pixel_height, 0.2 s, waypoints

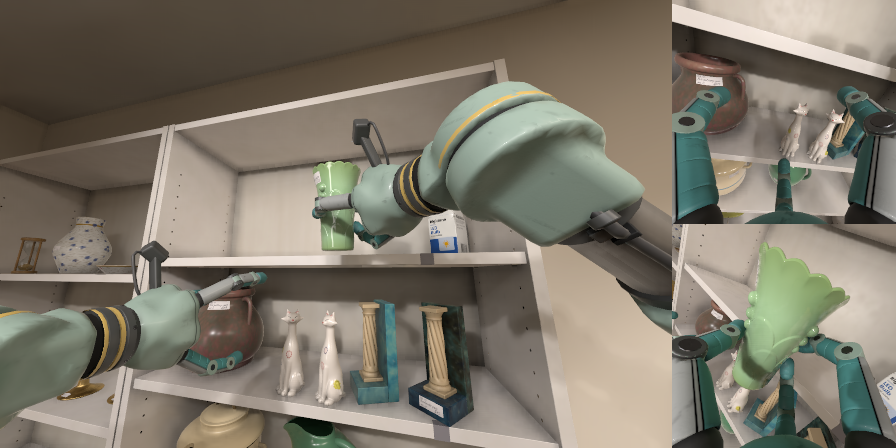R 22 -91 362, -41 -4 91, 91 0 41, 47, tips 0 -53 146, 16 14 143, -15 13 143. L -175 61 390, 30 -2 95, 69 -69 -23, 129, tips 0 73 147, 63 -36 147, -63 -36 147. Camera 227, 0 -21 98, 100 0 0

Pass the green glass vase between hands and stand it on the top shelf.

R358209337497513500485t500533493i503480496m501480495 L220311163492485485501t500501500i500500500m499499500
